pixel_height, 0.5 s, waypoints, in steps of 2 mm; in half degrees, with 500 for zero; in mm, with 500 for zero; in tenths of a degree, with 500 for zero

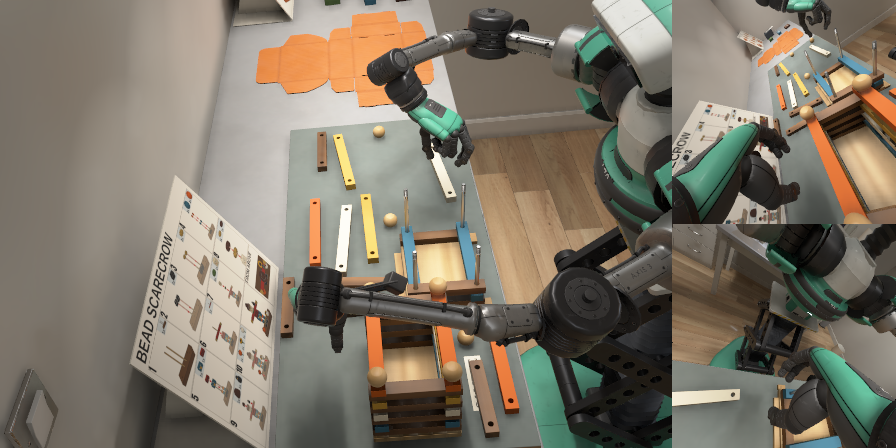R 135 885 1158, 1 100 -1, 92 -1 -40, 44, tips 15 17 124, 24 76 125, 6 76 125, -10 40 66, -21 39 59. L -86 863 710, 1 100 0, 18 0 -98, 44, tips 15 -18 124, 24 -76 126, 7 -76 125, -10 -40 66, -21 -39 60. Base. Camera 1886, -6 67 74, 100 10 0

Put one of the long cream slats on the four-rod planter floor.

R440155452501435500501t500500500i500499500m500500500r500500500l500500500 L332325510500501501499t500500500i500500500m500500500r500500500l501500499 B500500500
